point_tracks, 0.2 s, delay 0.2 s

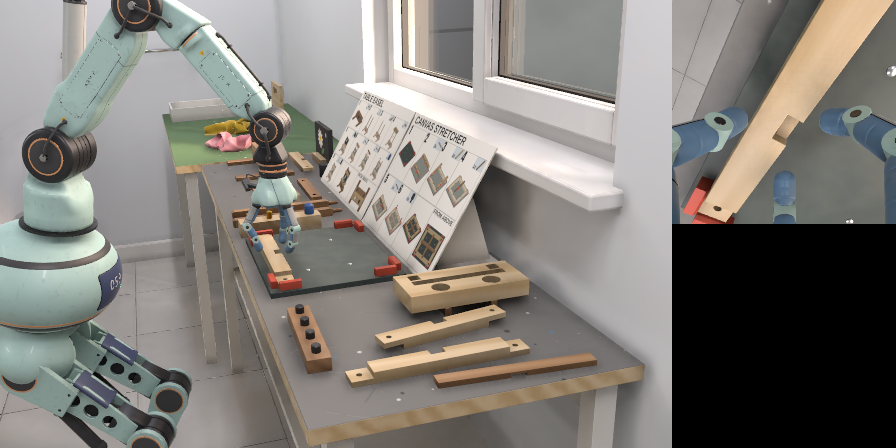R -127 41 1562, 2 95 31, 96 -11 25, 58, tips 0 -38 146, 31 19 146, -31 19 146. Base. Camera 585, -5 -95 -32
0: (272.9, 187.9, 1.525)
1: (257.7, 244.0, 1.552)
2: (293.3, 239.9, 1.572)
3: (0.000, -0.038, 0.146)
4: (0.031, 0.019, 0.146)
5: (-0.031, 0.019, 0.146)
base: (0.000, 0.000, 0.000)

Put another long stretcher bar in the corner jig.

0: (269.7, 175.5, 1.436)
1: (256.4, 237.2, 1.452)
2: (289.4, 229.3, 1.494)
3: (0.000, -0.037, 0.146)
